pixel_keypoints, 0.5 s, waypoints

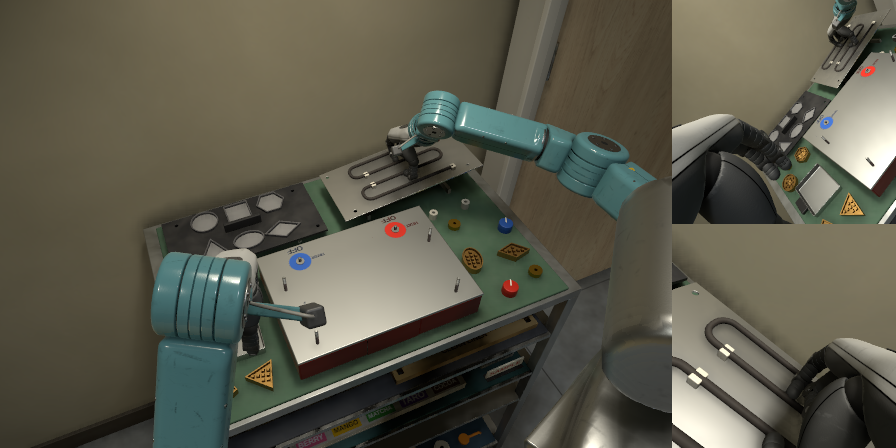R 142 -119 1172, 5 71 70, -38 -64 67, 22, tips 16 21 107, 17 71 107, 6 43 64. L -102 112 641, 3 68 74, 18 72 -67, 59, tips 15 -10 124, 21 -84 126, 4 -84 125. Base. Camera 1683, -3 -68 -73

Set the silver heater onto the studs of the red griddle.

R561357418562438427556425420t501513495i502488495m500501499 L397545500416685497412597502t500500500i500500500m500500500 B500500500
